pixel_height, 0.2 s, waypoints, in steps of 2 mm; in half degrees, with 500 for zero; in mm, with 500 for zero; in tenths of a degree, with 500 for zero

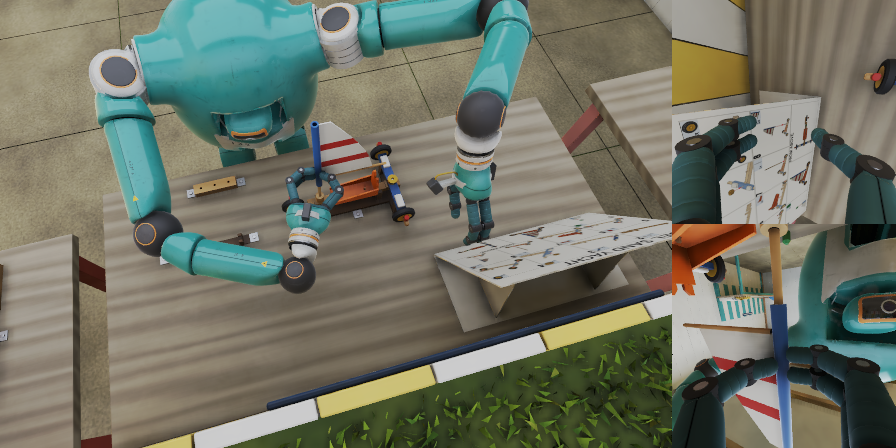R -44 732 436, 14 1 99, -99 0 14, 7, tips 0 -14 130, 12 10 131, -12 10 131. L 250 711 301, 11 90 -41, -22 43 88, 59, tips 0 39 145, 12 -38 147, -12 -38 146. Base. Camera 1715, 0 92 39, 100 0 0

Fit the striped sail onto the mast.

R317177477500500500493t500514490i500489494m500491495 L464223502500500500501t500500500i500499500m500499500 B500499500
